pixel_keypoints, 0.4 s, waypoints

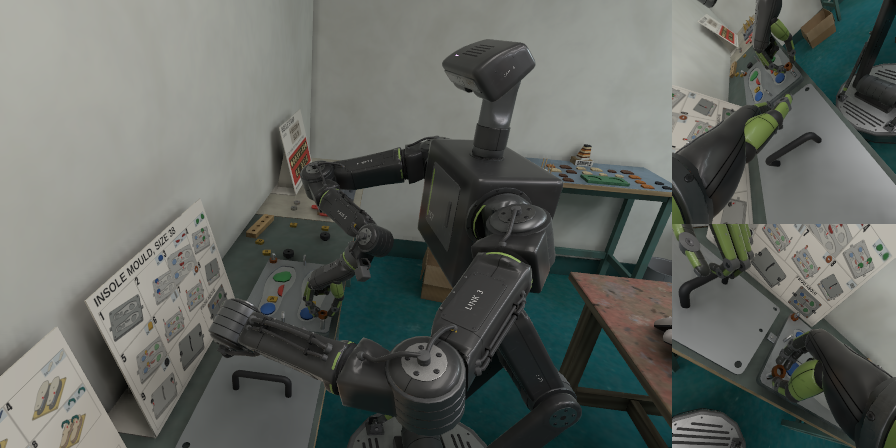R -30 208 999, -5 90 43, -99 -9 8, 18, tips 16 30 124, 23 64 125, 6 62 125, -10 41 61, -21 40 55. L -134 284 814, -6 89 44, -12 43 -89, 0, tips 65 -95 79, 23 -80 105, 4 -84 111, -13 -78 106, -31 -68 91. Base. Camera 699, 5 -90 -44

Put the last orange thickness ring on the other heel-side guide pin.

R488570508492634508480633507t500503499i500498499m500499500r500500500l500500500 L429643500t501499500i500501500m500499499r500500500l500500500 B500500500
